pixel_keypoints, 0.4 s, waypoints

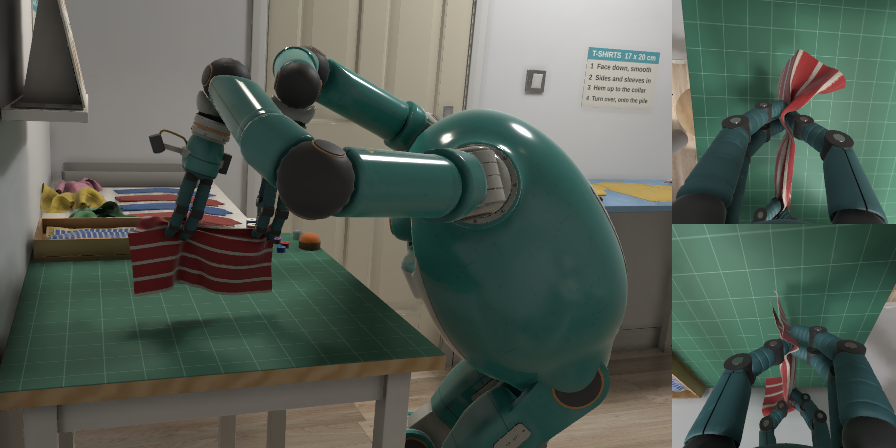R -119 8 1147, -25 95 18, 31 26 -91, 0, tips 0 3 142, 12 15 145, -12 14 146. L -242 6 1096, -34 93 15, -31 -26 91, 0, tips 0 8 146, 12 -4 148, -12 -5 147. Base. Camera 412, 6 -97 -22

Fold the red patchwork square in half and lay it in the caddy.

R421396502401500501403505502t500518489i500488495m500482492 L343393503317499502319504502t500474484i500523487m500520489 B500500500
